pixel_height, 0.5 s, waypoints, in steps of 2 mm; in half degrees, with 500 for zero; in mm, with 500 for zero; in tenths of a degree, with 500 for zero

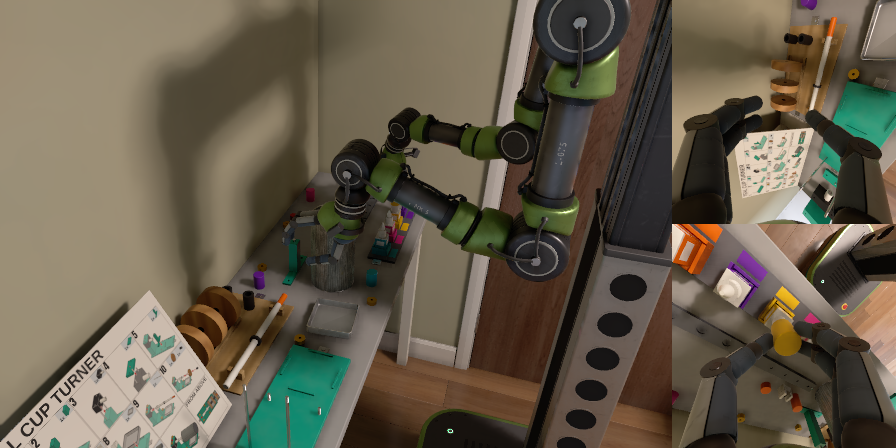R 191 835 1512, 10 98 -15, 46 -18 -87, 20, tips 0 -19 145, 12 19 146, -12 18 146. L -61 664 966, -68 71 21, 67 71 -21, 47, tips 0 33 145, 12 -31 147, -12 -31 147. Base. Camera 1751, 1 53 85, 100 -2 0

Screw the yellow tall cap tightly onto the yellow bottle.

R395196452499597500485t500510497i500492498m500492497 L300247544500500500501t500500500i500499500m500499500
